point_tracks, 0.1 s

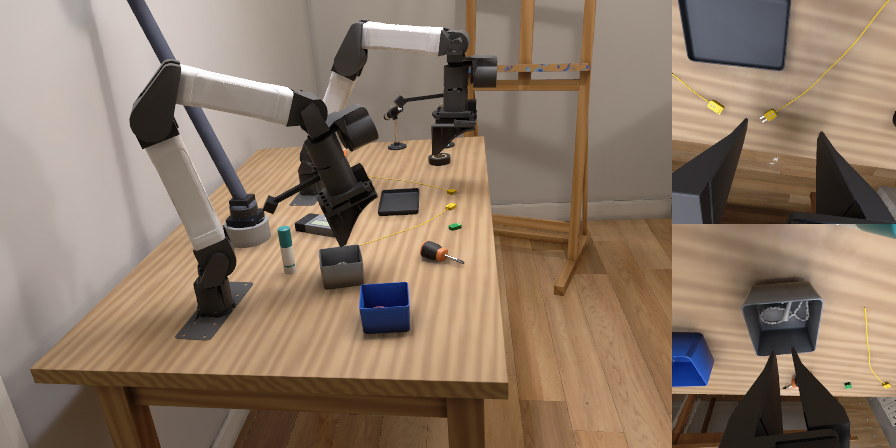R 7 27 1134, 39 82 42, -20 -37 91, 18. L 246 -190 1500, 5 93 38, 24 -38 89, 75. Camera 550, -11 -92 -39
0: (312.4, 183.0, 1.084)
1: (341.0, 241.6, 1.117)
2: (336.8, 233.7, 1.151)
10: (435.7, 96.4, 1.455)
11: (437.1, 140.5, 1.543)
12: (433.6, 150.7, 1.458)

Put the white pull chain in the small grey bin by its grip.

0: (316.6, 168.3, 1.053)
1: (346.4, 229.4, 1.083)
2: (343.6, 221.4, 1.117)
